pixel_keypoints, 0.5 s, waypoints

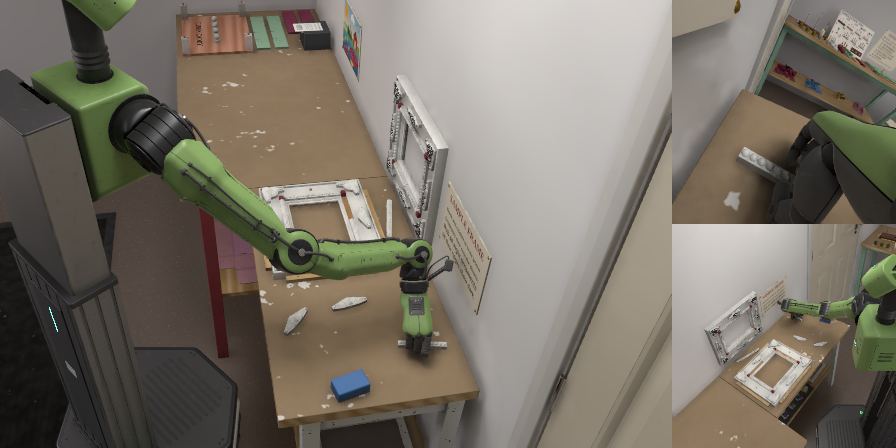R 196 282 1495, 5 78 63, -2 63 -78, 11, tips 18 28 107, 17 66 108, 7 43 74, -10 40 66. Base. Camera 1171, 3 -77 -64

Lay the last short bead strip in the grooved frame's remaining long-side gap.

R585628501583675499584688503t500503500i501498500m500500500r500500499 B500500500
